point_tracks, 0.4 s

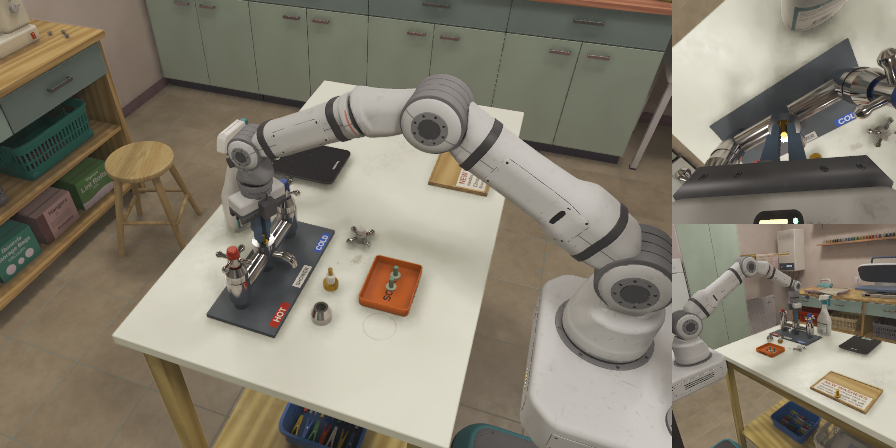R -159 22 1170, 1 75 66, 74 -45 50, 9. Base. Camera 900, -1 -75 -66
0: (255.4, 189.2, 1.090)
1: (255.8, 236.2, 1.162)
2: (266.6, 230.0, 1.177)
base: (0.000, 0.000, 0.000)

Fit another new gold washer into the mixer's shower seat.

0: (255.6, 189.6, 1.091)
1: (253.1, 238.3, 1.159)
2: (269.5, 228.8, 1.182)
